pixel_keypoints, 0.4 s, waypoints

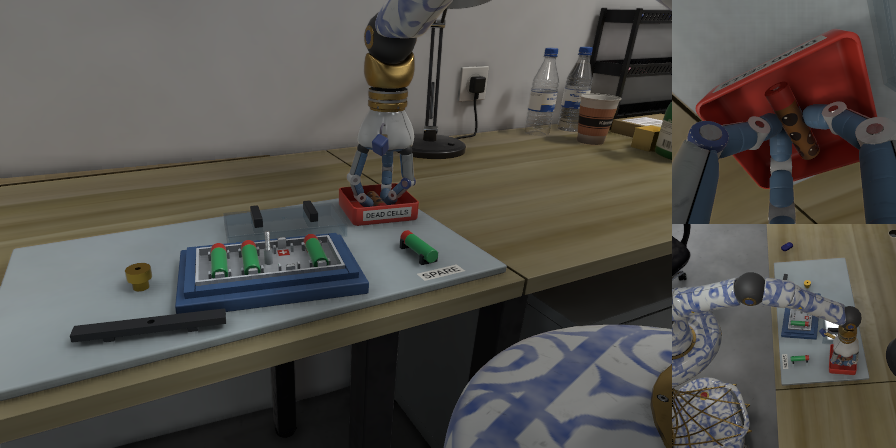R 78 -42 802, 0 91 41, -76 -27 59, 13, tips 0 -10 145, 22 13 146, -7 1 144. Base. Camera 326, 1 -91 -41

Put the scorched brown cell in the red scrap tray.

R549354500556466497536456503t500492500i505503500m492506500 B500500500
